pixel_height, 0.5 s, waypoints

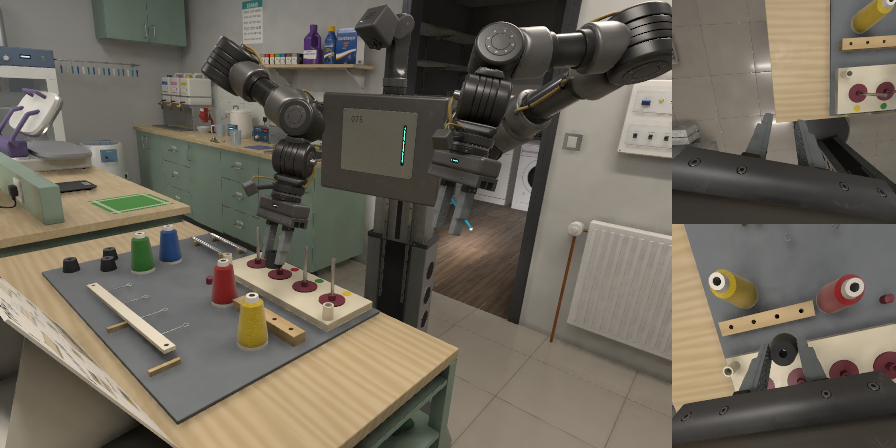R -117 341 835, -18 96 -20, -73 1 69, 34. L 198 211 687, -18 98 -10, -49 0 87, 30. Base. Camera 476, 1 30 95, 100 -4 0

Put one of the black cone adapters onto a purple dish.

R315229172501500500466 L446224266500500500500 B500500500
